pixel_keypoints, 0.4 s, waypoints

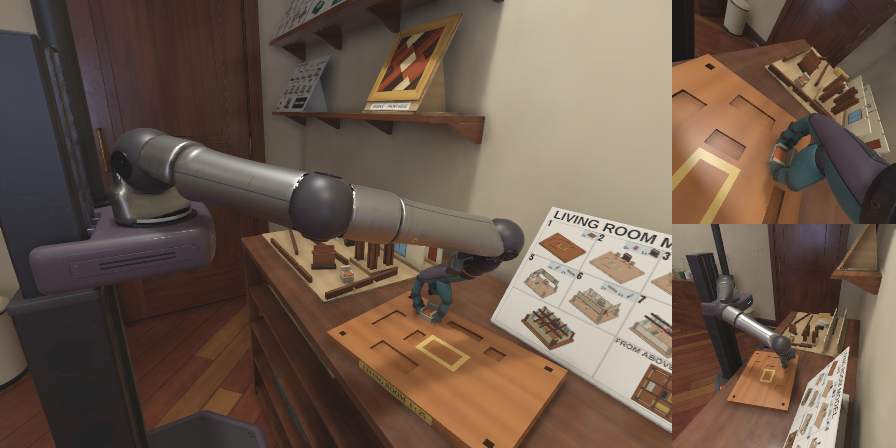R 211 198 739, -4 95 31, -64 -26 72, 26, tips 15 26 124, 24 67 125, 6 67 125, -10 43 56, -22 41 51. Base. Camera 460, 2 -95 -32

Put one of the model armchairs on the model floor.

R600548494605630487581612501t500492500i500508500m500509500r500499502l500499502 B500500500
